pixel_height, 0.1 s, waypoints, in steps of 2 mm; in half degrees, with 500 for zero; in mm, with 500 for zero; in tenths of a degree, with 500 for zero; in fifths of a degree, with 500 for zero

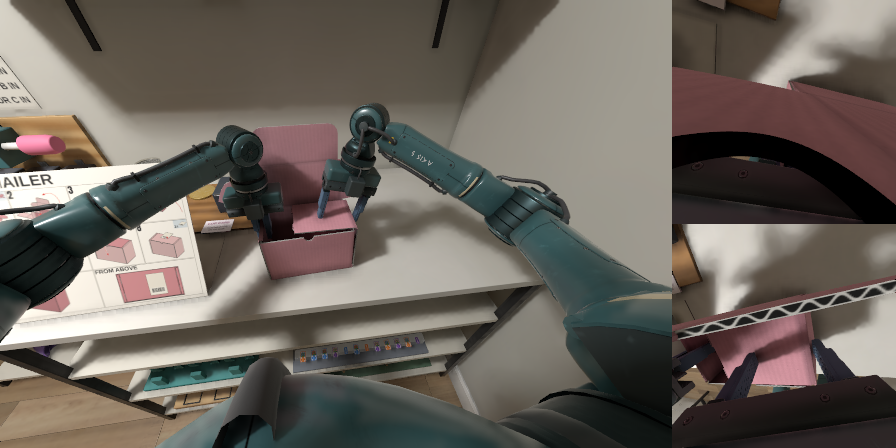R 6 329 411, -26 96 -5, 95 27 19, 76. L -168 366 384, 0 100 0, 98 0 19, 9. Base. Head -15 41. Camera 1291, 0 66 75, 100 0 0

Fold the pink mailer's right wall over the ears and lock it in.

R338213481500500500499 L264232462500500500491 B500500500
